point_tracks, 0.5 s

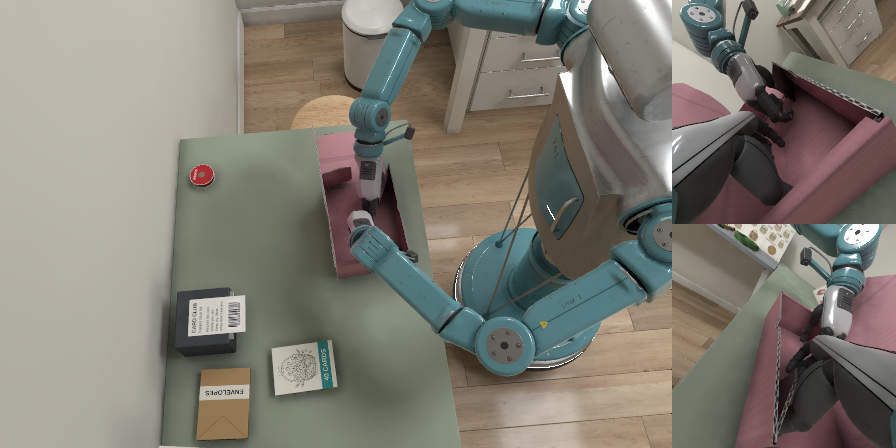R 91 -42 1287, 14 50 85, -22 85 -47, 24, tips 16 20 107, 17 74 107, 6 43 75. L 48 43 1238, -11 46 88, 15 89 -44, 47, tips 13 -4 124, 15 -88 125, 6 -44 68. Base. Camera 1143, -4 -45 -89
0: (369.7, 174.9, 1.185)
1: (375.8, 196.9, 1.298)
2: (372.4, 212.7, 1.277)
3: (0.016, 0.020, 0.107)
4: (0.017, 0.074, 0.107)
5: (0.006, 0.043, 0.075)
10: (364.9, 217.1, 1.132)
11: (358.8, 255.8, 1.223)
12: (353.8, 228.9, 1.252)
13: (0.013, -0.004, 0.124)
14: (0.015, -0.088, 0.125)
15: (0.006, -0.044, 0.068)
base: (0.000, 0.000, 0.000)

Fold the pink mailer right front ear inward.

0: (378.0, 178.8, 1.182)
1: (381.6, 199.3, 1.297)
2: (383.5, 215.3, 1.275)
3: (0.017, 0.020, 0.106)
4: (0.017, 0.074, 0.108)
10: (364.8, 221.6, 1.145)
11: (359.5, 260.3, 1.235)
12: (354.4, 232.8, 1.266)
13: (0.015, -0.003, 0.125)
14: (0.015, -0.090, 0.125)
15: (0.006, -0.044, 0.072)
